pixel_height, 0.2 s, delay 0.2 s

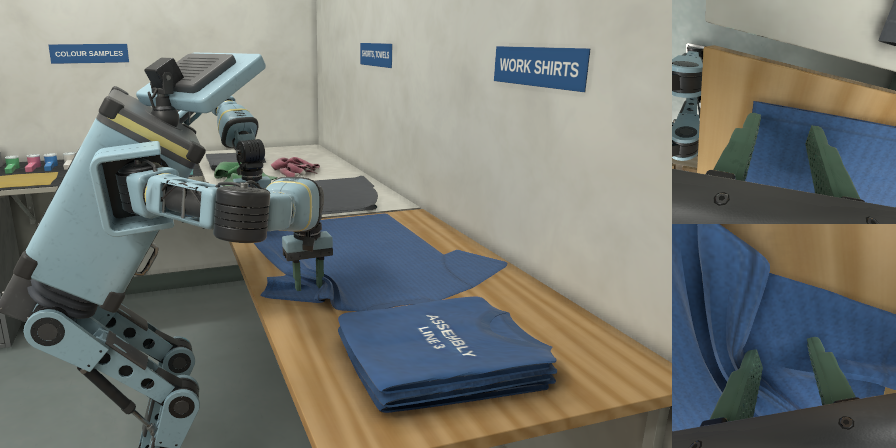R -69 566 1303, 1 100 1, -95 1 -31, 42. L -265 543 1787, 0 100 -1, 95 0 30, 42. Base. Camera 588, 0 30 95, 100 1 0

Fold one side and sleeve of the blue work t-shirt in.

R299275044500501500500 L252218034500500500499 B500500500
